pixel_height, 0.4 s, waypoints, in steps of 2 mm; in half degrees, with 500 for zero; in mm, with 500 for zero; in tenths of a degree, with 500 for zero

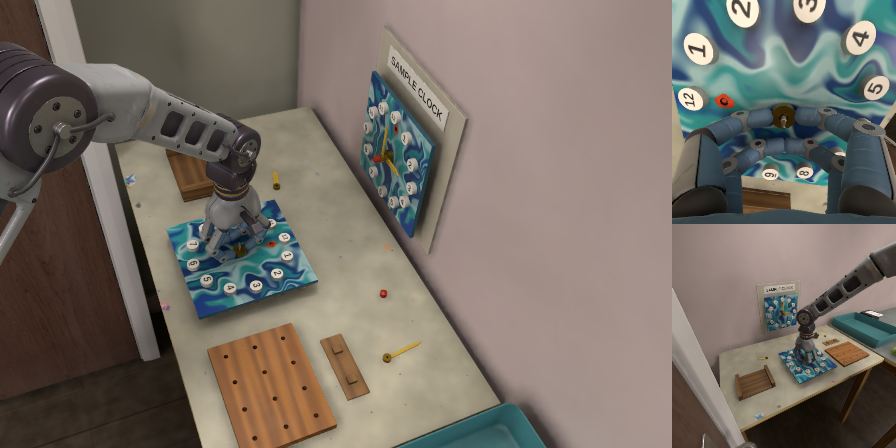R -124 889 761, -1 100 0, -79 -1 -61, 21, tips 18 -18 131, 18 18 130, -18 6 129, -18 -6 129. Base. Camera 1723, 5 73 68, 100 -7 0

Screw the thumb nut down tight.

R241245417500584500486t500506498i500491497m500493497r500507497 B500500500
